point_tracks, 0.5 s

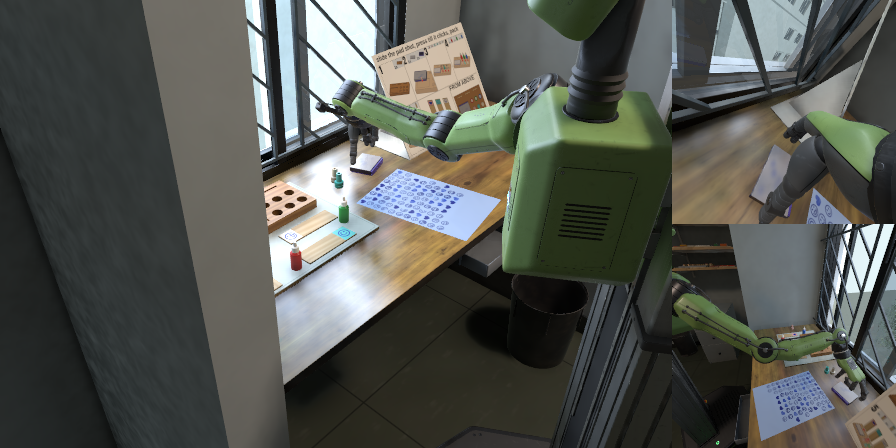R 70 -199 1628, 4 83 55, 41 -52 75, 96, tips 15 -12 123, 23 106 124, 6 106 125, -10 40 66. Base. Camera 1552, -2 -82 -57
0: (359.9, 108.8, 1.561)
1: (352.4, 159.4, 1.584)
2: (368.4, 141.2, 1.671)
3: (0.015, -0.012, 0.123)
4: (0.023, 0.106, 0.124)
5: (0.006, 0.106, 0.125)
6: (-0.010, 0.040, 0.066)
base: (0.000, 0.000, 0.000)

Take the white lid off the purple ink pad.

0: (361.2, 120.4, 1.578)
1: (352.7, 170.0, 1.601)
2: (368.7, 151.6, 1.688)
5: (0.005, 0.106, 0.125)
6: (-0.010, 0.040, 0.067)
